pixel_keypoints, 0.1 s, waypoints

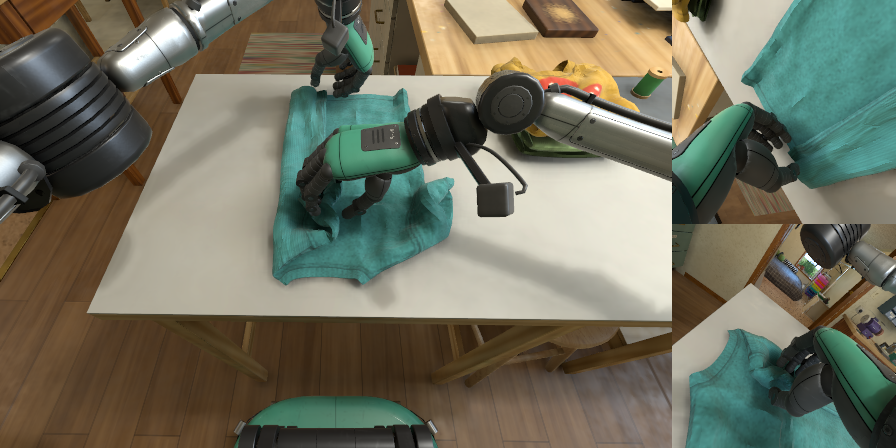R -4 -21 406, -31 51 80, -95 -19 -24, 29, tips 15 25 124, 21 68 125, 4 69 125, -13 69 122, -28 71 109. L -14 -247 551, -52 20 83, -86 -12 -50, 29, tips 15 -25 124, 21 -69 125, 4 -68 125, -12 -69 121, -28 -71 109. Base. Head 0 46. Camera 1226, 0 -55 -84

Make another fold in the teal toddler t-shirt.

R531375501516480502477468501t500500500i500500500m501501500r500500500l500500500 L532221500478284499505299503t500500500i500500500m500500500r500500500l500501500 B499499500 E504500
